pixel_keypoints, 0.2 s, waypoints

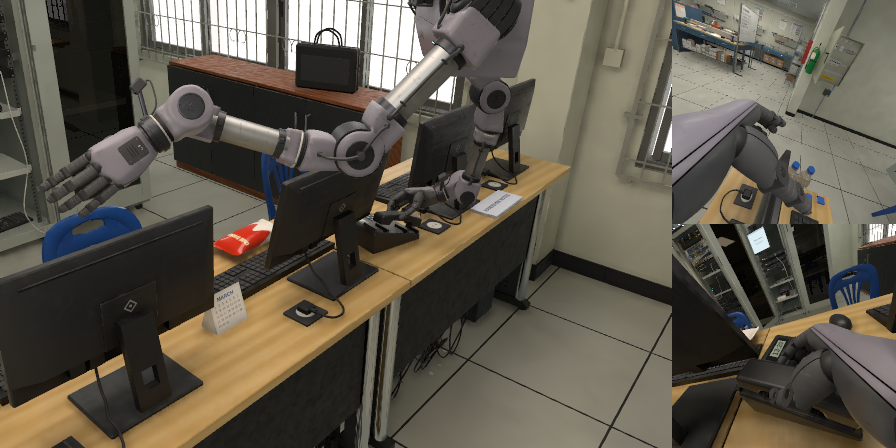R 191 -32 1909, -67 71 -24, -63 -37 68, 35, tips 15 25 124, 23 74 125, 5 74 125, -13 73 121, -33 70 109. L -431 -75 1003, -82 44 38, 19 -41 89, 96, tips 15 12 123, 26 -105 124, 5 -106 125, -16 -106 122, -40 -102 103. Base. Camera 894, 4 -90 -43

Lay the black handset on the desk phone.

R583445500563488502554481497t503525492i499486497m500494499r500495499l500500500 L288378500 B500500500
